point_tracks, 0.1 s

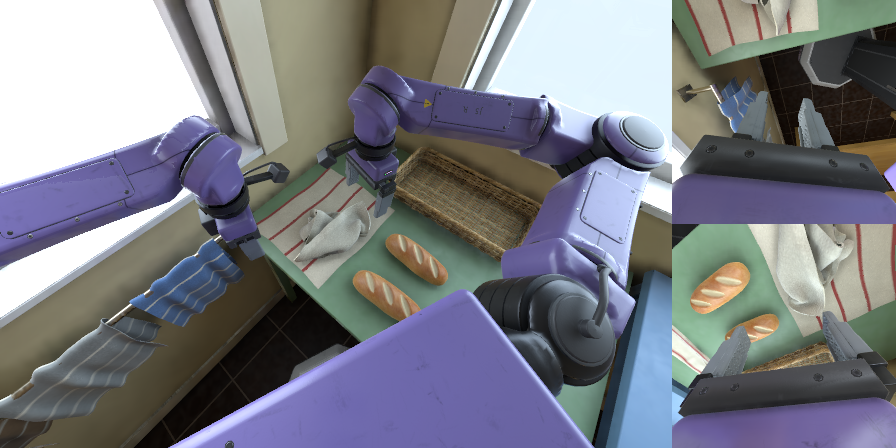R 65 -64 542, 0 55 84, -52 -72 47, 94. L -159 34 473, 0 54 84, 44 76 -49, 42. Base. Head -26 57. Camera 1434, 0 -54 -84
0: (371.7, 149.6, 0.441)
1: (381.0, 211.6, 0.515)
2: (350.6, 176.9, 0.568)
10: (227.7, 202.3, 0.371)
11: (255.4, 254.1, 0.458)
12: (246.5, 228.4, 0.487)
base: (0.000, 0.000, 0.000)
head: (-0.450, 1.001)

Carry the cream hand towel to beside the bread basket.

0: (354.8, 156.0, 0.464)
1: (368.0, 213.1, 0.541)
2: (336.2, 181.4, 0.590)
10: (227.7, 202.2, 0.372)
11: (255.4, 254.1, 0.458)
12: (246.6, 228.3, 0.488)
